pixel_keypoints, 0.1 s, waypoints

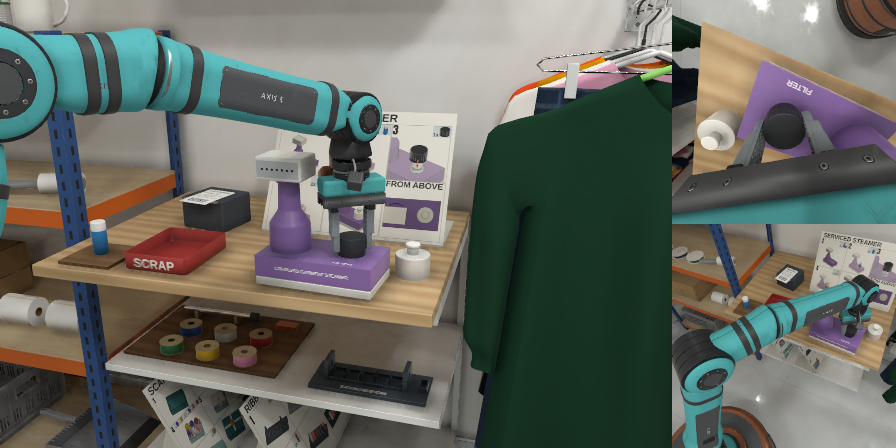R 28 33 1083, 1 95 30, -96 9 -26, 49. Camera 443, -1 -95 -30

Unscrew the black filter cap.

R515429500536523507492531493
